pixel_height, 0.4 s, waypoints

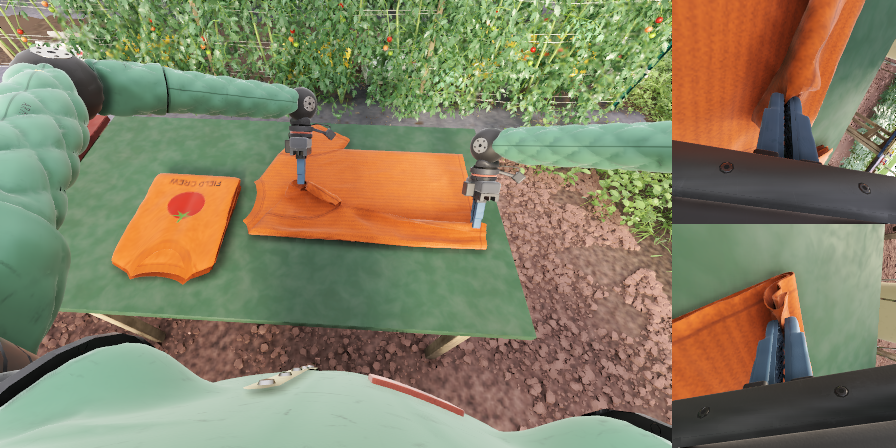R 385 687 457, -3 77 -64, -4 -64 -77, 4. L -104 664 596, -4 77 -64, -4 -64 -77, 3. Base. Head 8 56. Camera 739, 0 83 55, 100 0 0

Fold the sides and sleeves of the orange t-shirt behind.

R473223042500500500497 L301183049500500500497 B500500500
